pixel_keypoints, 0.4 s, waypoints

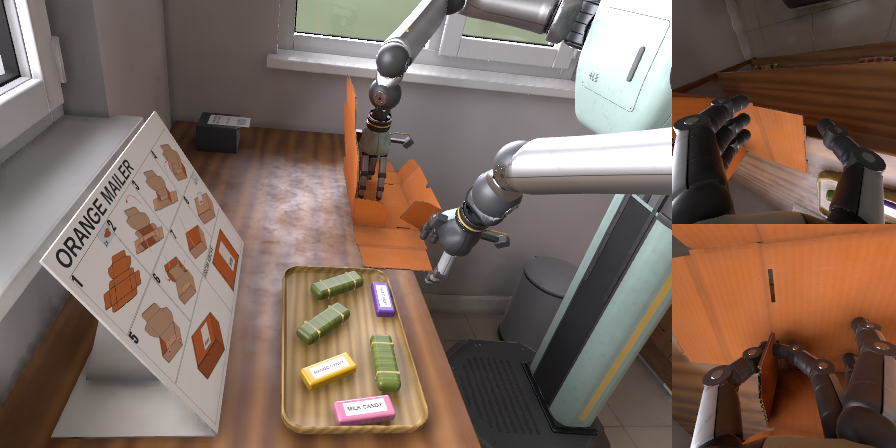R 83 -127 1209, -14 76 63, 6 64 -77, 0, tips 0 -21 143, 23 80 144, 0 -7 140, -23 80 144. L 196 68 919, -27 50 82, -22 80 -56, 79, tips 0 49 145, 23 -48 146, 0 -47 147, -23 -48 146. Base. Camera 1336, 12 -85 -52

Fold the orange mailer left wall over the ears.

R538373503529428504530435504t500521491i500498501m500477481r500499501 L620490520589564522594503518t500500500i500501500m500500500r500500500 B500500500
